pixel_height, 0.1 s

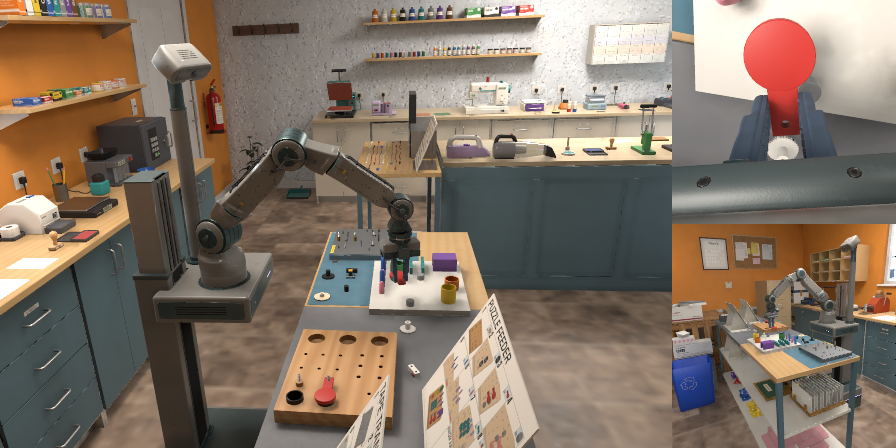R 165 706 1462, 0 100 -1, 99 0 16, 21. Base. Camera 814, -1 34 94, 100 4 0

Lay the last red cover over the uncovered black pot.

R395280107500519500490 B500500500
